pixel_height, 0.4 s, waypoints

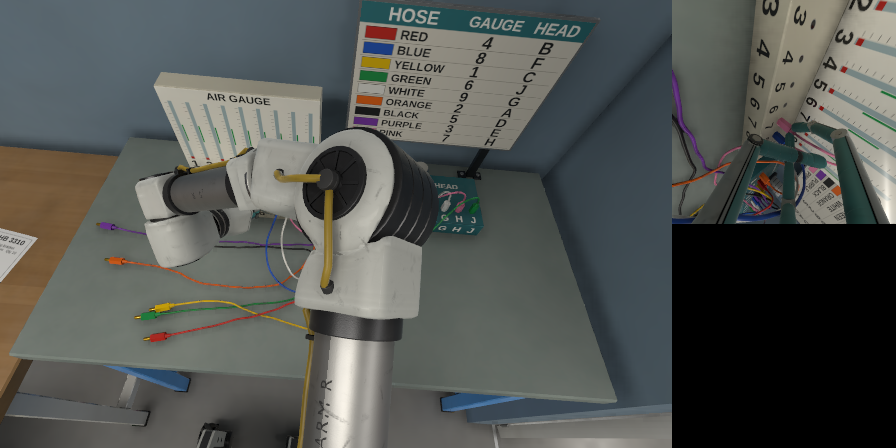R -107 628 475, 37 56 74, 25 -83 50, 47, tips 0 53 154, 7 16 202, -8 16 201. Base. Camera 692, 5 84 54, 100 -6 0

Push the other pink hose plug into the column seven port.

R272198053498500501488t500500500i490488496m510489496 B500500500
